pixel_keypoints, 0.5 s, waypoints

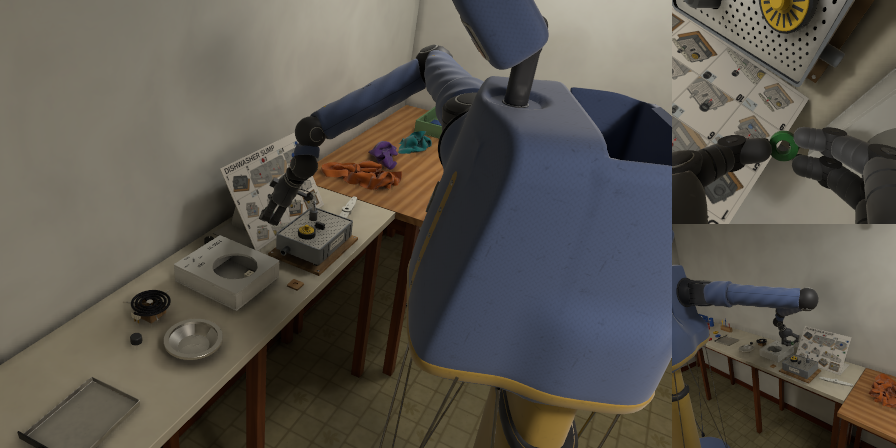R -213 -41 1867, -46 48 74, -17 77 -61, 21, tips 0 -24 159, 15 19 160, -15 19 160. Base. Camera 1108, 8 -86 -51

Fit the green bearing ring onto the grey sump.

R477412572474456555473462558t500503499i500498499m500497499 B500500500
